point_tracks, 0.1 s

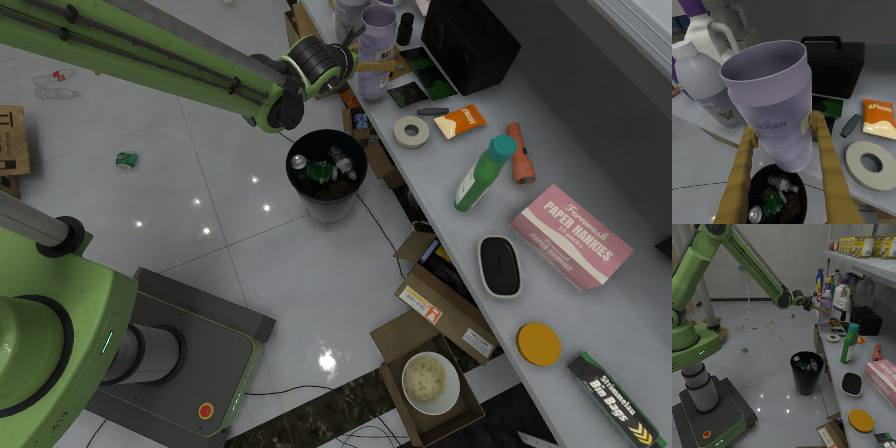R 87 -389 810, 50 -43 75, 82 52 -25, 80. Camera 739, 0 -38 -93
0: (348.0, 60.3, 0.719)
1: (354.5, 48.0, 0.822)
2: (390.7, 65.4, 0.797)

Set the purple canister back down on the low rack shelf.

0: (348.9, 66.3, 0.746)
1: (355.9, 51.7, 0.845)
2: (387.9, 67.7, 0.825)
